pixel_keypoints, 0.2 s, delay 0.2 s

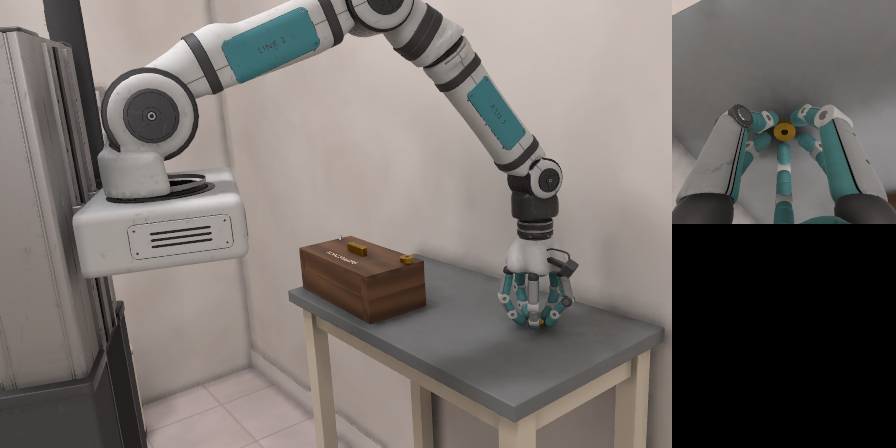R 358 165 1067, 9 97 22, -76 -8 64, 35, tips 0 -25 147, 25 -8 146, 15 21 147, -15 20 147, -24 -8 147. Base. Camera 463, -8 -97 -24

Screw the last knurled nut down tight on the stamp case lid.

R697546501708644506687638497t500508500i494502500m496494500r505493500l509503500 B500500500
